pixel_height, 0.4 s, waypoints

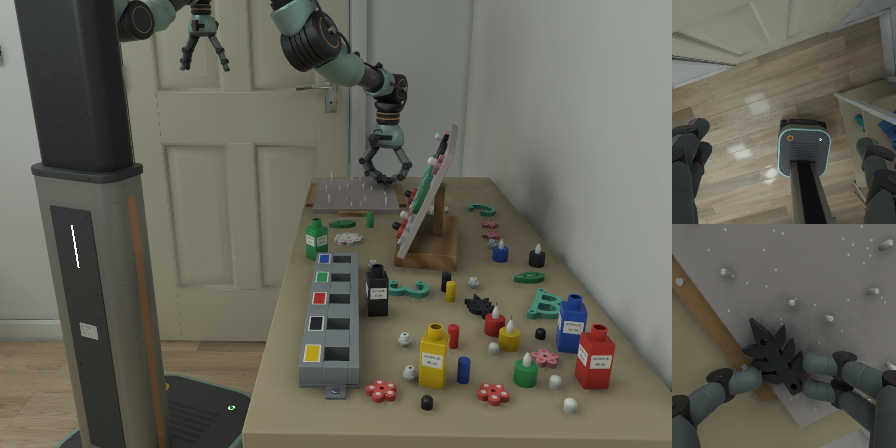R 125 393 1457, -2 100 0, -87 -2 50, 31, tips 0 -26 130, 12 22 130, -12 22 130. L -399 133 1834, 0 100 0, 92 0 -39, 126, tips 0 75 145, 12 -74 147, -12 -74 147. Base. Camera 420, 0 33 94, 100 0 0

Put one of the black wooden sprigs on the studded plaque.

R384180025498499495485t500505498i500497500m500497499 L204065286500500500500 B501501500
